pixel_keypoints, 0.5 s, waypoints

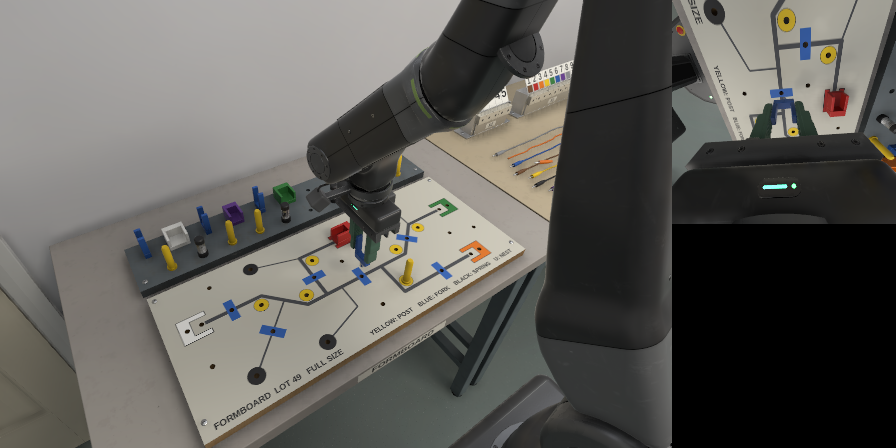R 48 42 713, -2 72 69, -55 -58 60, 31. Base. Camera 591, 2 -72 -69

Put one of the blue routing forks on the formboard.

R532469512530552524524542497 B500500500
